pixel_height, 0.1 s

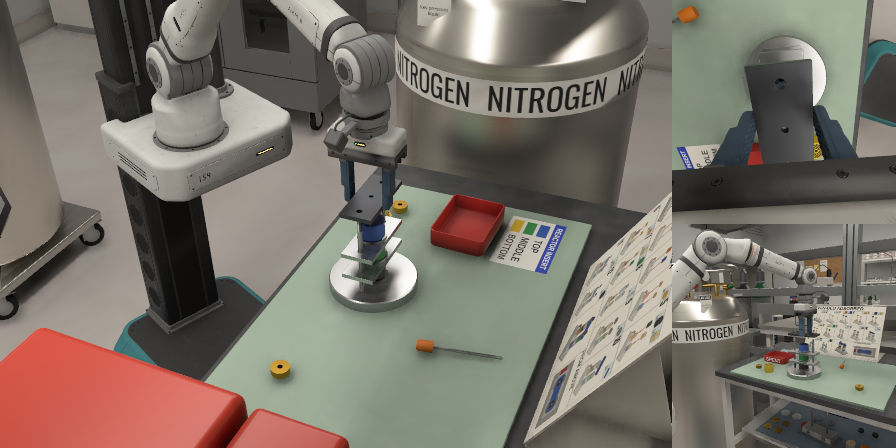R 16 706 1086, 0 100 1, -90 -1 44, 54. Base. Camera 900, -3 57 82, 100 5 0

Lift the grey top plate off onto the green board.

R370194196500500500487 B500500500
